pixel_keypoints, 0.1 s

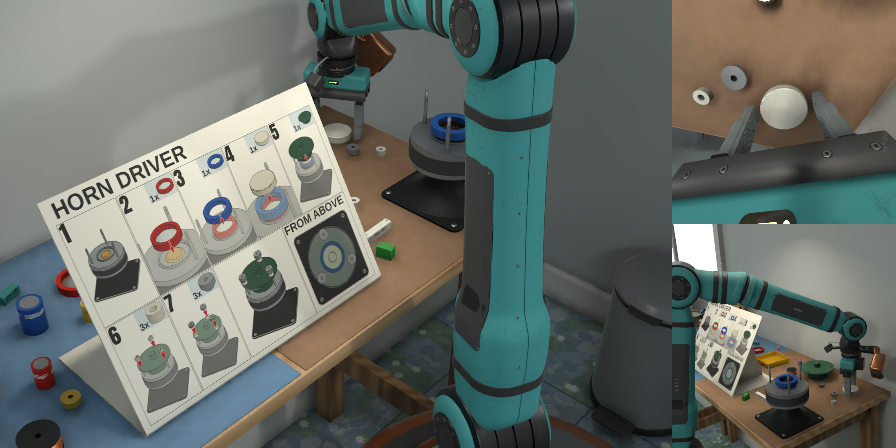R 2 -172 1627, 0 82 58, -97 -13 19, 66. Base. Camera 818, 0 -82 -58

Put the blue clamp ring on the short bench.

R500265498 B500500500
